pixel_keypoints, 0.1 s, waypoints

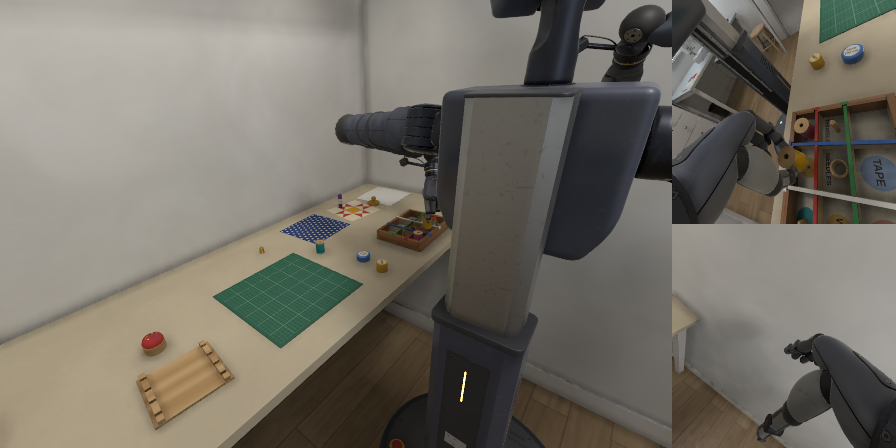R 708 -290 853, 7 91 42, 54 -39 75, 96, tips 15 -12 123, 21 106 124, 4 106 125, -13 107 122, -28 104 102. L 315 -25 1097, 7 90 42, 19 -43 88, 12, tips 15 -29 124, 16 -67 125, 7 -45 63, -10 -43 56, -22 -42 51. Base. Camera 542, -6 -91 -42

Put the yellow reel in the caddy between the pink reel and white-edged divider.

R777261499766340499762332499t500500500 L593438502590486497591490507t501487496i501512496m500501501r500500500l500500500 B500500500
